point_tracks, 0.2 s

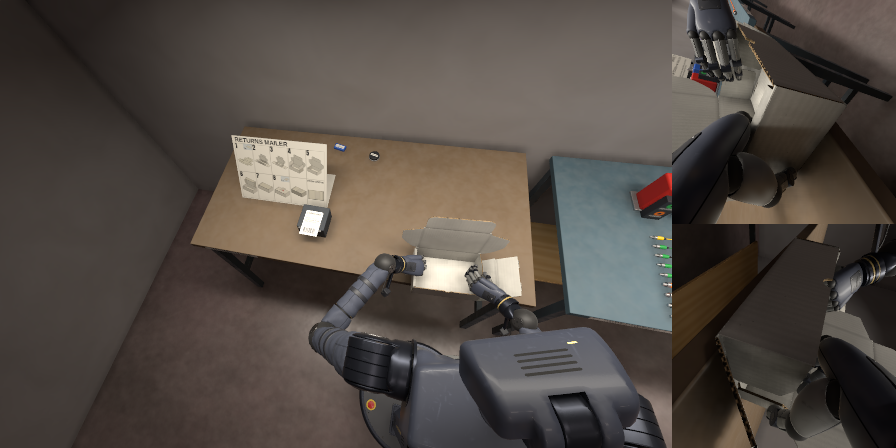R 529 185 1109, 25 -57 78, -97 -16 19, 26, tips 15 26 124, 21 67 125, 4 67 125, -13 68 122, -28 70 109. L 303 169 1188, 20 0 98, -97 -17 20, 3, tips 17 -42 122, 21 -60 124, 4 -60 124, -12 -59 121, -27 -61 110. Base. Camera 2022, -10 -45 -89
0: (482.2, 297.6, 1.015)
1: (484.5, 274.1, 1.104)
2: (471.3, 271.7, 1.113)
3: (0.015, 0.026, 0.124)
4: (0.021, 0.067, 0.125)
5: (0.004, 0.067, 0.125)
6: (-0.013, 0.068, 0.122)
7: (-0.028, 0.070, 0.109)
10: (413.2, 270.2, 1.071)
11: (408.5, 265.1, 1.191)
12: (414.5, 266.3, 1.186)
13: (0.017, -0.042, 0.122)
14: (0.021, -0.060, 0.124)
15: (0.004, -0.060, 0.124)
16: (-0.012, -0.059, 0.121)
17: (-0.027, -0.061, 0.110)
base: (0.000, 0.000, 0.000)

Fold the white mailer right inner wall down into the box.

0: (487.3, 295.4, 0.985)
1: (487.4, 272.7, 1.080)
2: (474.1, 269.9, 1.087)
5: (0.004, 0.068, 0.125)
10: (413.0, 270.1, 1.070)
11: (408.7, 265.1, 1.190)
12: (413.8, 266.0, 1.186)
13: (0.020, -0.069, 0.108)
14: (0.020, -0.046, 0.119)
15: (0.004, -0.051, 0.120)
16: (-0.012, -0.055, 0.120)
